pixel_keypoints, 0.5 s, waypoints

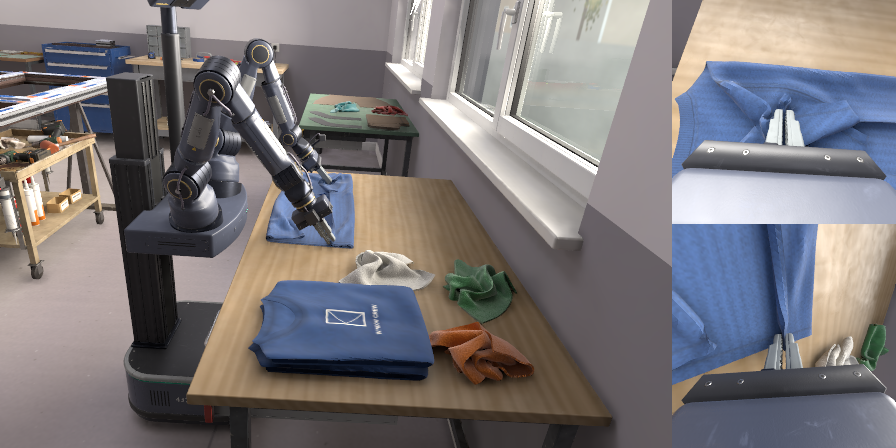R -18 42 1357, 52 78 35, 86 -47 -22, 4. L -31 -174 1822, 62 72 32, -1 41 -91, 4. Base. Camera 1421, 7 -91 -41

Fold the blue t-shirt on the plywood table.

R468468498482523500494514497 L474395497491435488491427507 B500500500
